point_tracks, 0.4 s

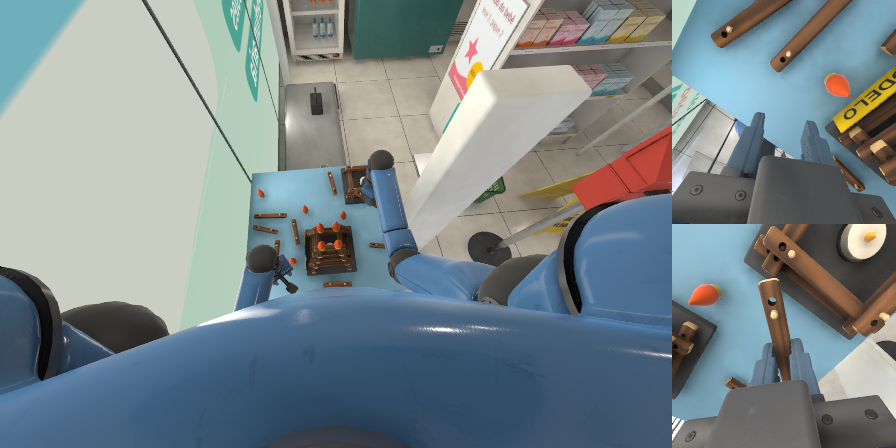R 137 -93 886, 0 42 91, 61 -72 33, 17. L -186 181 770, 0 41 91, 80 -54 25, 42. Base. Camera 860, 0 -42 -91
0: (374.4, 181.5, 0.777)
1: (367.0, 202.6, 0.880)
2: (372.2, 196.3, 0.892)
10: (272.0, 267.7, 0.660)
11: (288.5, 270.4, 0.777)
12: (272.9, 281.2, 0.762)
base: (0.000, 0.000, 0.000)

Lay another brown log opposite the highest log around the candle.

0: (365.9, 161.6, 0.802)
1: (360.0, 182.2, 0.910)
2: (364.4, 180.6, 0.913)
10: (272.0, 267.7, 0.660)
11: (288.5, 270.5, 0.777)
12: (272.9, 281.3, 0.762)
